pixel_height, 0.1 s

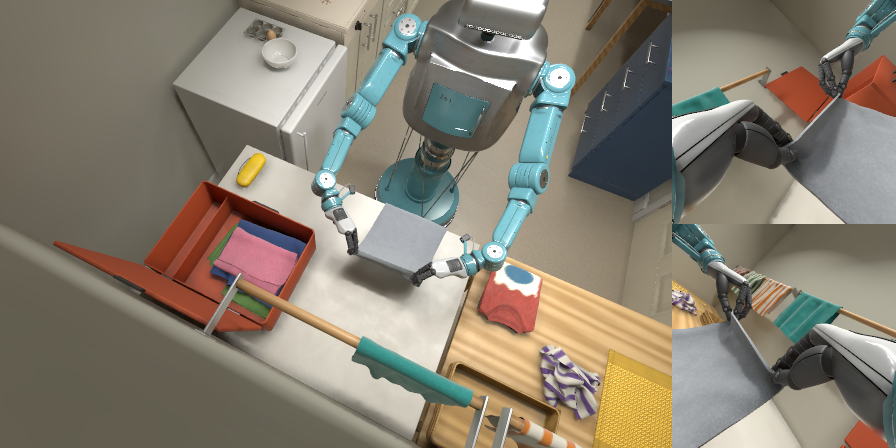R 68 1067 395, 25 74 -62, 28 -67 -69, 0, tips 16 40 125, 22 49 125, 4 48 125. L 252 1065 304, -65 74 -19, 71 68 21, 0, tips 17 -37 125, 22 -50 126, 5 -50 125. Base. Camera 1278, 1 91 41, 100 -2 0

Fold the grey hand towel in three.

R352249211500499500500t503532484i496479490m501492496 L415279212500500500500t503466484i496522489m500509495 B500500500
